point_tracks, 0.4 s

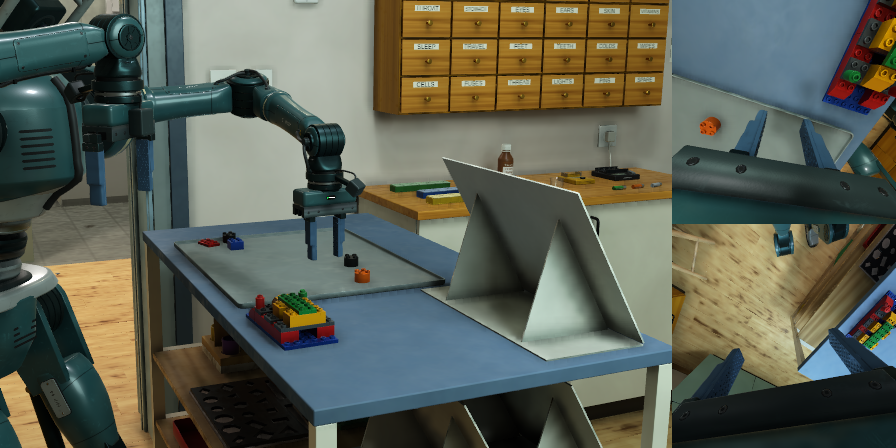R -298 -49 1247, 0 98 21, 33 -20 92, 110. L -20 52 1669, 0 98 21, -87 11 -47, 44. Base. Camera 503, 0 -98 -21
0: (117.6, 101.9, 1.221)
1: (95.1, 196.2, 1.187)
2: (146.0, 181.0, 1.307)
10: (323.7, 187.3, 1.644)
11: (309.1, 252.6, 1.654)
12: (339.0, 248.5, 1.684)
base: (0.000, 0.000, 0.000)

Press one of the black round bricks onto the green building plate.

10: (337.9, 180.8, 1.765)
11: (324.2, 241.7, 1.774)
12: (350.8, 237.8, 1.807)
